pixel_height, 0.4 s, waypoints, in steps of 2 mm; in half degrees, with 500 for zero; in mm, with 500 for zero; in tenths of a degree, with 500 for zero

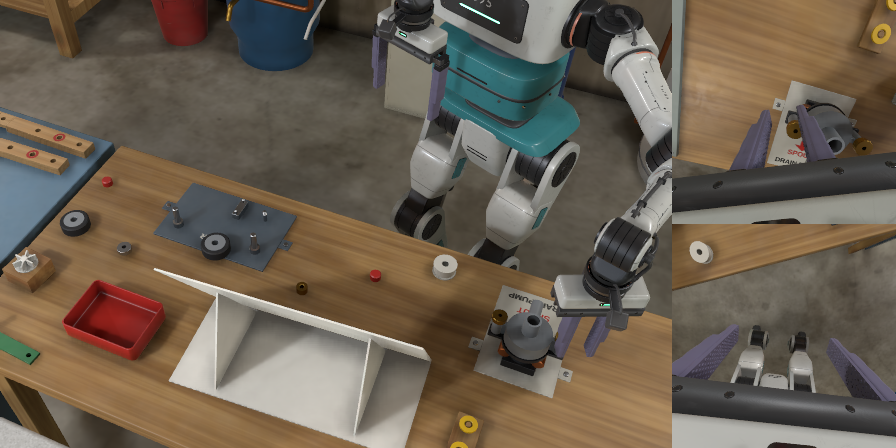R 141 910 1153, 0 100 0, -71 0 70, 128. L 399 1044 671, -1 100 0, -100 -1 -2, 37. Base. Camera 2002, 0 74 67, 100 -1 0

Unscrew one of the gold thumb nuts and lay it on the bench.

R405095546500500500500 L586338479501499498499 B500500501
